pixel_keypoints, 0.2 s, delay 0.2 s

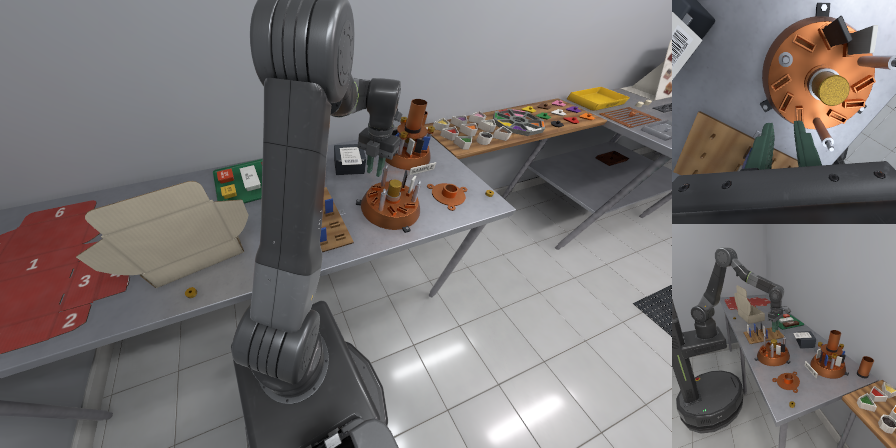R 123 -170 776, 1 65 76, 83 42 -37, 22. Base. Head -26 49. Camera 636, 0 -65 -76

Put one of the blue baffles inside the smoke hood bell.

R507390497503434502510445492
